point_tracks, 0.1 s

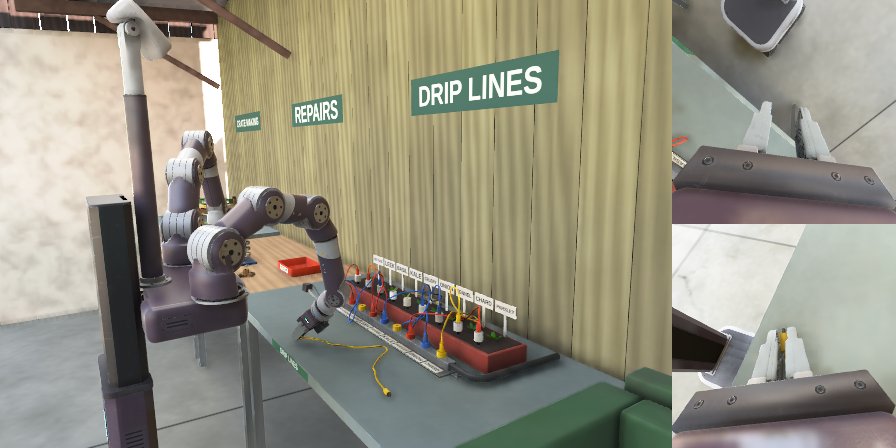R -118 344 1574, -56 63 54, 57 -18 80, 11. L -424 161 1798, 3 100 -4, -84 4 53, 32. Base. Camera 636, -4 -98 -17
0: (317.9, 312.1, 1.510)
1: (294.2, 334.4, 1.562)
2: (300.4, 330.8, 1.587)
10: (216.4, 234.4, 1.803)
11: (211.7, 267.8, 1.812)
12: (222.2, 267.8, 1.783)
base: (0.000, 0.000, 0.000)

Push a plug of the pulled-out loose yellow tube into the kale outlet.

0: (319.6, 299.7, 1.513)
1: (300.6, 326.5, 1.563)
2: (304.3, 324.0, 1.580)
10: (216.1, 234.3, 1.802)
11: (211.4, 267.7, 1.811)
12: (221.9, 267.8, 1.783)
